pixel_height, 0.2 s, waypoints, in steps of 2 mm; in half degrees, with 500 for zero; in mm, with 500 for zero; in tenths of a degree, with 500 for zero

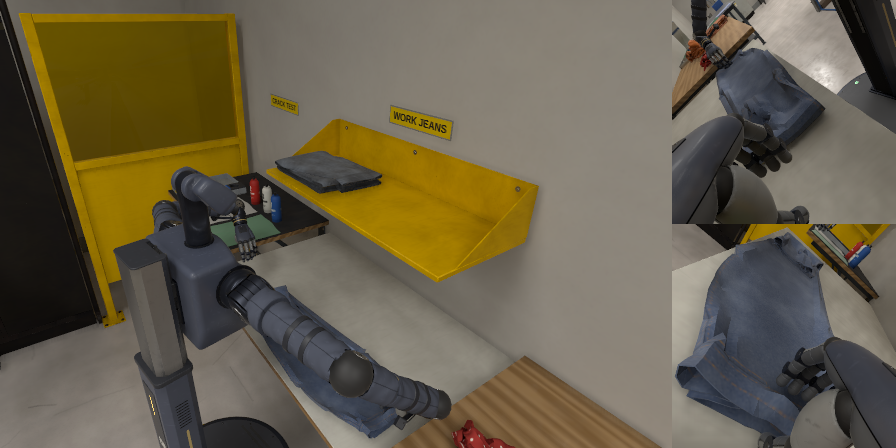R 168 1057 857, -12 98 17, -55 -21 81, 47, tips 15 16 124, 21 78 125, 4 77 125, -13 77 121, -28 79 109. L -392 959 1572, 6 99 -13, -41 14 90, 44, tips 15 -18 124, 21 -76 125, 4 -76 125, -13 -77 121, -28 -79 109. Base. Camera 1832, 0 45 89, 100 -1 0

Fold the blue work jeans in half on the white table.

R390413389500500500499t500501500i500501500m500500500r500500500l499499500 L243255437500499500501t500500500i500500500m500499500r500500500l500500500 B500500500
